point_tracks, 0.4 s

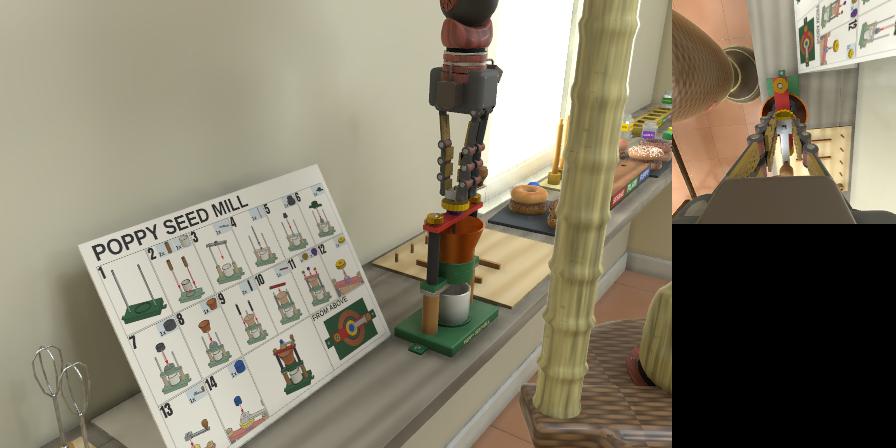R 189 -62 1011, 0 94 34, -74 -23 63, 23. Base. Camera 564, -1 -93 -36
0: (460.5, 107.4, 0.970)
1: (467.2, 186.5, 0.997)
2: (443.7, 181.3, 1.024)
base: (0.000, 0.000, 0.000)

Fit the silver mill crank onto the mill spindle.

0: (460.4, 111.0, 0.972)
1: (464.6, 189.2, 1.002)
2: (446.1, 185.2, 1.023)
